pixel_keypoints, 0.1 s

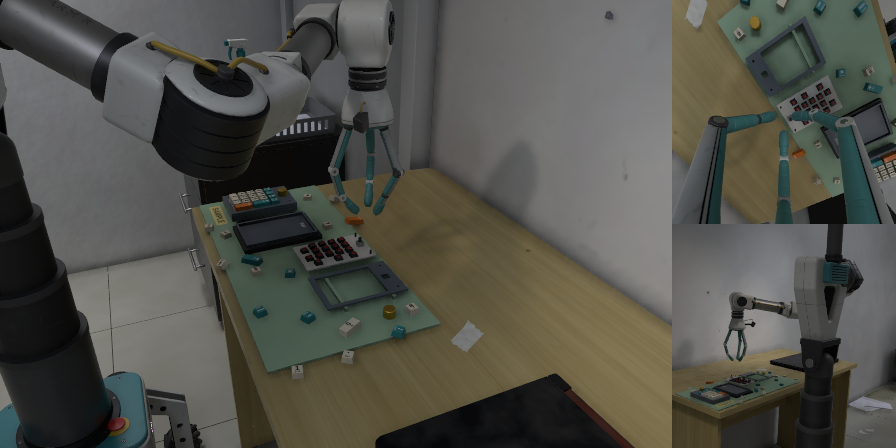R 53 -32 947, 2 89 45, -77 -27 57, 27, tips 0 -20 200, 17 10 200, -17 10 200. Base. Camera 528, -2 -88 -47

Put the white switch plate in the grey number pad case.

R524372527536474527512462528t500499500i500500500m500500500 B500500500
